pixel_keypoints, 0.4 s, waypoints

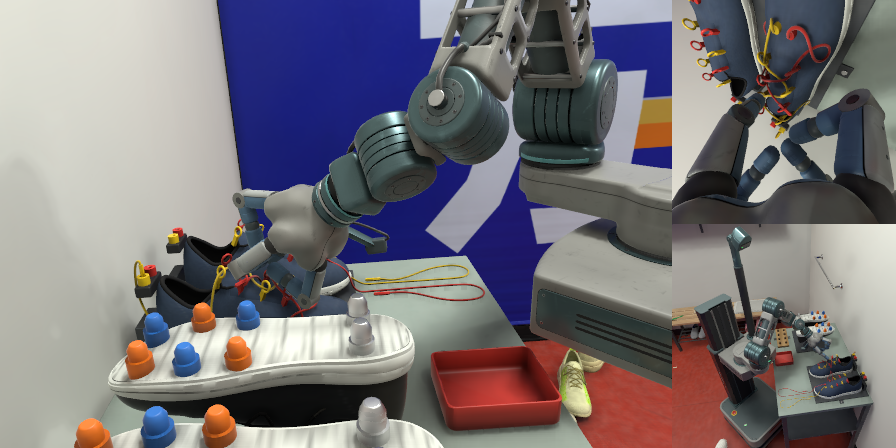R -108 54 685, -64 46 61, -54 30 -79, 38, tips 0 -48 169, 21 0 124, 0 8 128, -21 0 124. Base. Camera 433, -7 -94 -34

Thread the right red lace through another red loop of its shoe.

R473496500437543513398576486t500465494i500500500m500489493r500500500 B500500500
